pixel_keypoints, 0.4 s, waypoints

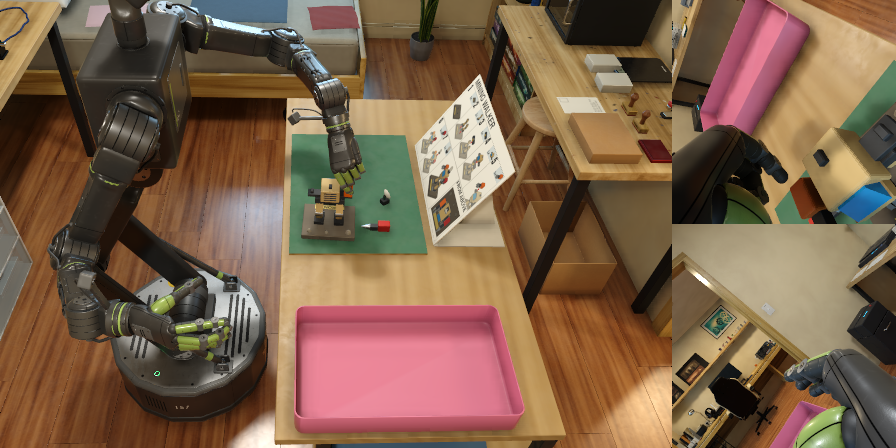R -224 140 1058, 85 -38 37, 53 56 -64, 96, tips 15 -12 123, 21 106 124, 4 106 125, -13 107 122, -28 104 102. L 35 -108 1499, 34 58 74, 2 -79 61, 30, tips 15 -16 124, 15 -78 125, 6 -44 73, -10 -41 63, -22 -39 59. Base. Camera 1963, 4 -70 -72

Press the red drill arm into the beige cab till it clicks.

R309661500361586500387648500 L532382493528417500538441500t500500500i500499500m500500501r500501503l501500501
